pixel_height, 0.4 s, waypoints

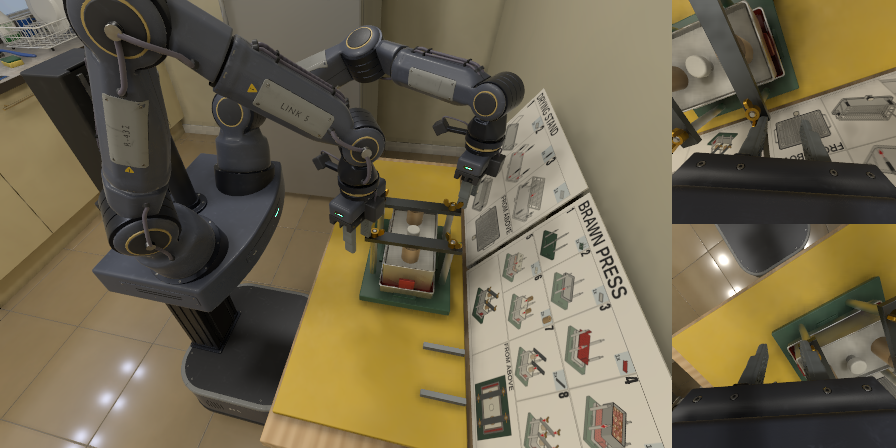R 21 496 465, 0 100 0, 61 0 79, 41. L 265 496 581, 0 100 0, 61 0 79, 42. Base. Camera 665, -3 70 71, 100 5 0

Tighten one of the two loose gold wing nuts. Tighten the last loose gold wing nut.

R362229169500499500501 L464202169500500500501 B500500500
